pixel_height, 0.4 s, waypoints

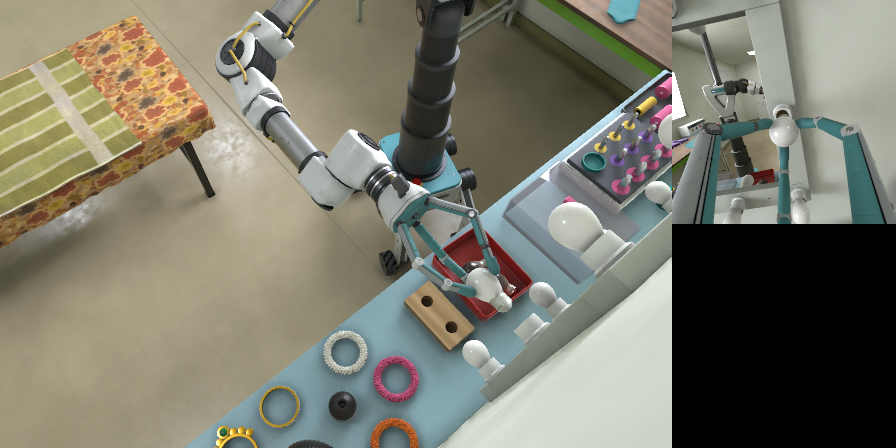R 185 735 291, 62 0 -78, -60 65 -47, 38, tips 0 -25 199, 22 13 199, -21 13 199. Base. Camera 1194, -3 88 47, 100 4 0

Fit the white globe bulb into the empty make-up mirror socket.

R481280460500500500485t500515496i480487493m520488493 B500500500
